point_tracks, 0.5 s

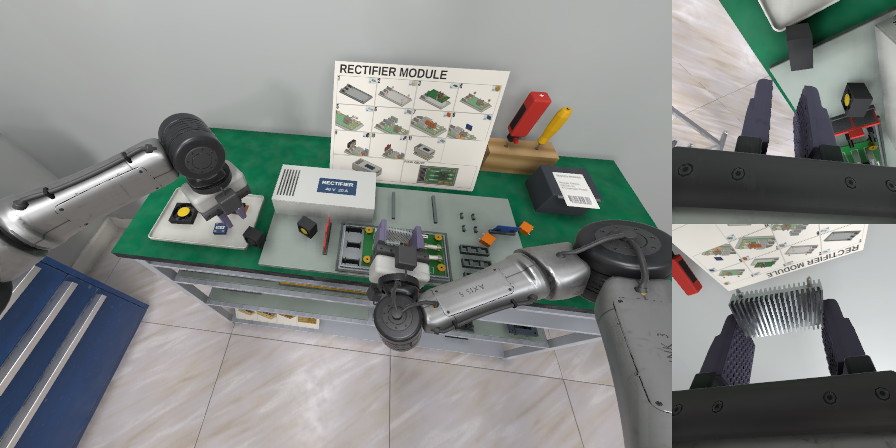R 123 17 513, 14 -80 58, -98 -19 -3, 57. L -213 -20 531, 0 55 84, 71 -59 39, 21. Camera 584, 0 -55 -84
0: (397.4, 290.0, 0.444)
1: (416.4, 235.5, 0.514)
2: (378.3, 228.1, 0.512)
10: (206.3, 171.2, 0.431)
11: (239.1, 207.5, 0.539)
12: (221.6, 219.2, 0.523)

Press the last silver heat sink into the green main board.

0: (385.9, 305.6, 0.503)
1: (403.1, 252.6, 0.566)
2: (372.2, 248.7, 0.571)
10: (206.3, 171.2, 0.431)
11: (239.2, 207.5, 0.539)
12: (221.7, 219.2, 0.523)
